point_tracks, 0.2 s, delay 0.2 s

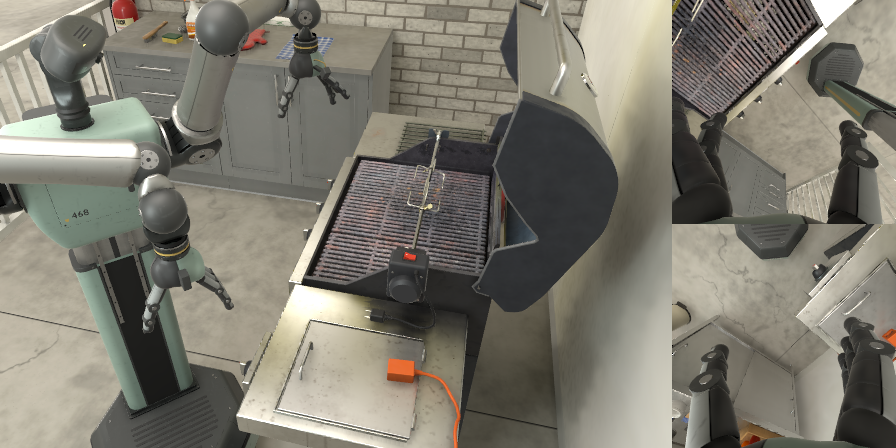R -281 162 1041, 0 79 61, 86 -31 40, 126, tips 0 -75 145, 23 74 147, 0 74 147, -23 74 147. L -72 -307 1428, 0 79 61, -86 31 -40, 126, tips 0 76 145, 23 -103 129, 0 -74 147, -23 -103 129. Camera 1056, -1 -79 -61
0: (174.8, 261.1, 0.967)
1: (147.8, 323.8, 1.011)
2: (222.8, 294.5, 1.070)
3: (0.000, -0.075, 0.145)
4: (0.023, 0.074, 0.147)
5: (0.000, 0.074, 0.147)
6: (-0.023, 0.074, 0.147)
10: (305.5, 59.3, 1.355)
11: (281.7, 110.9, 1.399)
12: (331.4, 98.1, 1.457)
13: (0.000, 0.076, 0.145)
14: (0.023, -0.103, 0.129)
15: (0.000, -0.074, 0.147)
16: (-0.023, -0.103, 0.129)

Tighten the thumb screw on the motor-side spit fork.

0: (174.7, 261.1, 0.968)
1: (147.8, 323.8, 1.012)
2: (222.8, 294.5, 1.070)
10: (319.4, 68.9, 1.356)
11: (302.7, 121.4, 1.397)
12: (336.7, 104.5, 1.468)
13: (0.000, 0.062, 0.145)
15: (0.000, -0.060, 0.147)
